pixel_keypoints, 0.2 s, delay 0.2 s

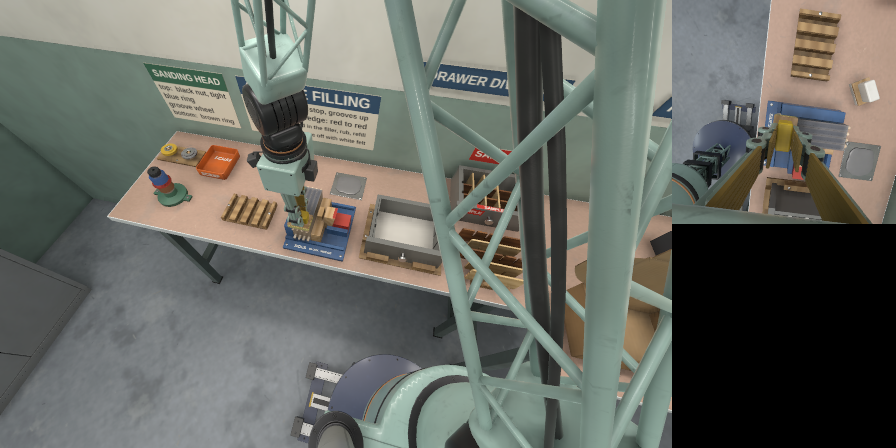R -102 -26 754, 0 53 85, 24 -82 51, 24. Camera 761, 0 -53 -85

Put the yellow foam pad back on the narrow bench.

R463416508467467511470454502
